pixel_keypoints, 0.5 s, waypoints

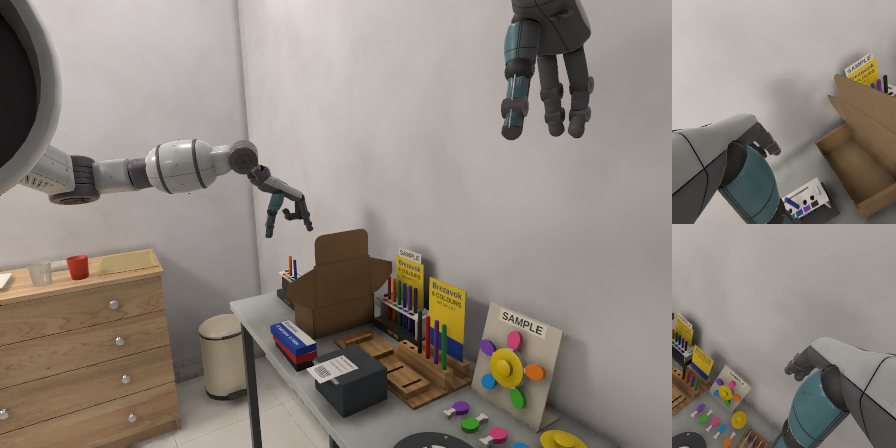R 252 -123 497, 4 98 21, 76 -17 63, 119, tips 21 -14 152, 30 130 154, 6 130 155. L -139 15 1219, 4 98 21, -87 14 -47, 77, tips 21 9 153, 22 -124 154, 8 -54 93. Base. Camera 542, -4 -98 -21

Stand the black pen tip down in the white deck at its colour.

R710192499 L468429438459494443481489435t500479500i500515500m500500501 B500500500
